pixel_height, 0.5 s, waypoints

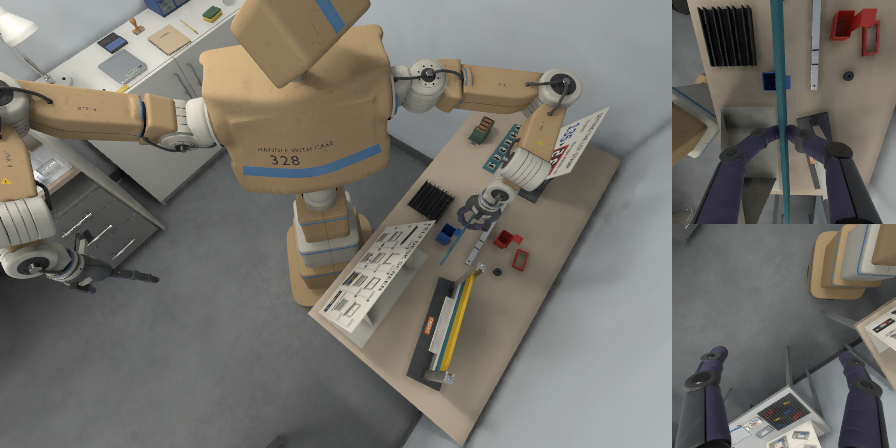R -541 702 173, 0 100 0, 99 0 16, 126, tips 0 -74 146, 0 74 147. L 354 889 391, -4 100 1, 79 4 -62, 0, tips 0 8 144, 0 -9 145. Base. Camera 1149, -5 91 41, 100 5 0

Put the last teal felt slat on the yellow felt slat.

R121284447 L473264352498483499500t500477487i500535476 B500500500
